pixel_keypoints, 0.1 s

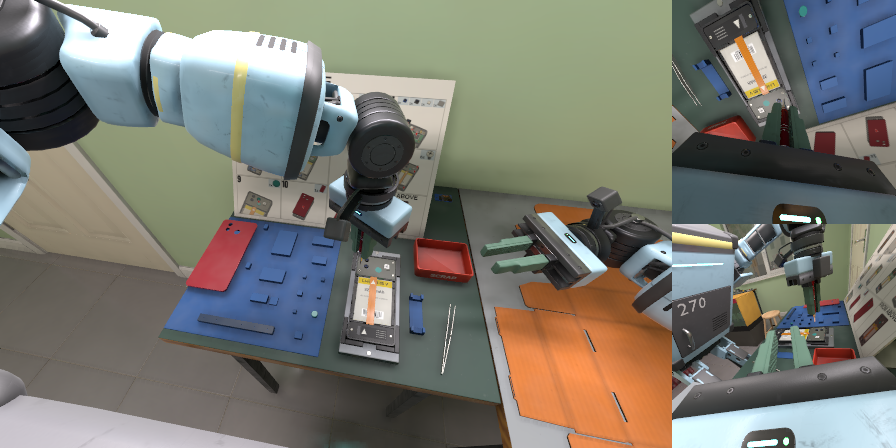R 239 51 391, -98 13 -12, -18 -74 65, 20. L 45 40 444, 0 66 75, -71 -52 46, 10. Base. Head 9 49. Camera 439, 0 -66 -75

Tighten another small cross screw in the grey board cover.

R729533502666566501651534501 L532458496519534486530537508 B500500500
